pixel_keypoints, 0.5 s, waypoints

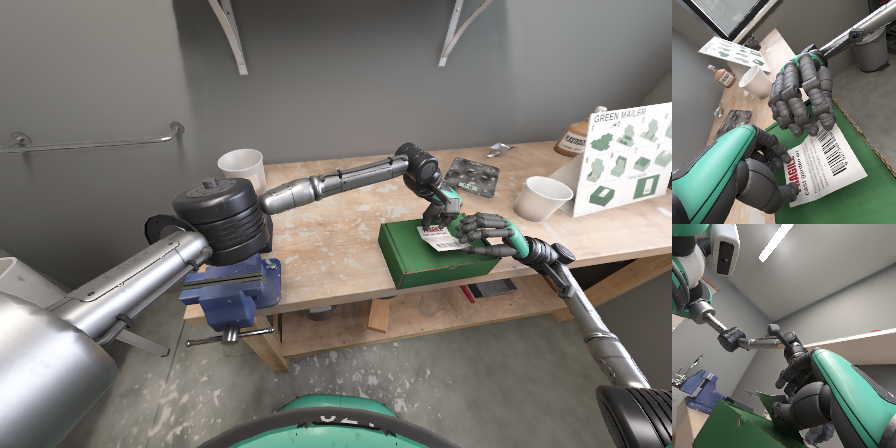R 282 43 494, -96 15 25, -27 -74 -61, 16, tips 13 33 125, 23 64 125, 5 64 125, -12 69 122, -28 71 109. L 248 2 567, 0 66 75, -96 22 -20, 25, tips 15 -27 125, 21 -67 126, 4 -67 125, -13 -68 121, -28 -70 109. Base. Head 4 43. Camera 501, 0 -69 -72

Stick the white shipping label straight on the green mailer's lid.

R690518502626536496628522504t502501500i500499500m500499500r500500500l500500500 L613451517585508513603501516t504501500i500498500m500499500r500500500l500500500 B500499500 E499500
